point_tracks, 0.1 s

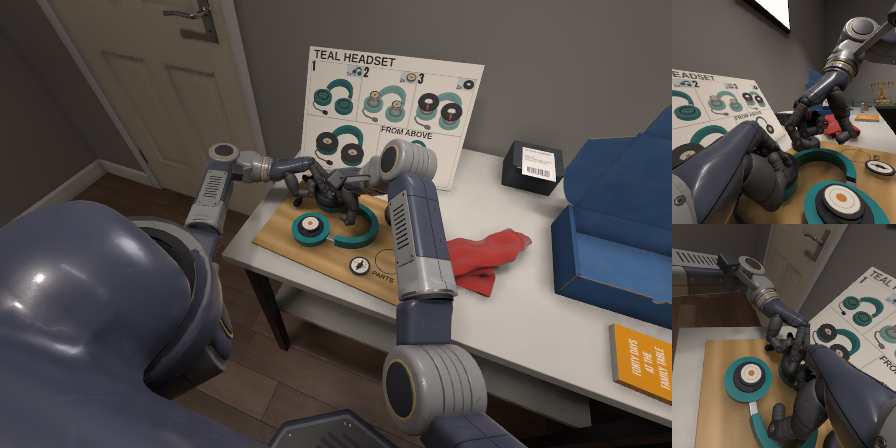R 0 -30 670, -22 67 71, -43 -72 55, 30, tips 16 16 107, 16 78 108, 6 43 72, -10 40 62, -21 38 56. L -27 -68 720, 68 69 27, -73 67 14, 0, tips 21 -44 80, 17 -51 125, 6 -44 74, -10 -40 66, -22 -38 60. Base. Camera 1341, 0 -63 -78
0: (349.1, 165.0, 0.585)
1: (340.2, 217.4, 0.656)
2: (330.3, 201.6, 0.683)
3: (0.016, 0.016, 0.107)
4: (0.016, 0.078, 0.108)
5: (0.006, 0.043, 0.072)
6: (-0.010, 0.040, 0.062)
7: (-0.021, 0.038, 0.056)
10: (286.9, 156.0, 0.688)
11: (320.5, 196.9, 0.722)
12: (326.7, 191.1, 0.719)
13: (0.021, -0.044, 0.080)
14: (0.017, -0.051, 0.125)
15: (0.006, -0.044, 0.074)
16: (-0.010, -0.040, 0.066)
17: (-0.022, -0.038, 0.060)
base: (0.000, 0.000, 0.000)

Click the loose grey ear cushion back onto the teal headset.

0: (379.0, 158.7, 0.584)
1: (360.6, 211.0, 0.654)
2: (352.8, 194.4, 0.682)
4: (0.017, 0.078, 0.107)
5: (0.006, 0.043, 0.073)
6: (-0.010, 0.040, 0.064)
7: (-0.021, 0.038, 0.058)
10: (287.6, 157.5, 0.692)
11: (320.8, 198.4, 0.725)
12: (327.0, 192.7, 0.723)
13: (0.022, -0.044, 0.080)
14: (0.015, -0.051, 0.125)
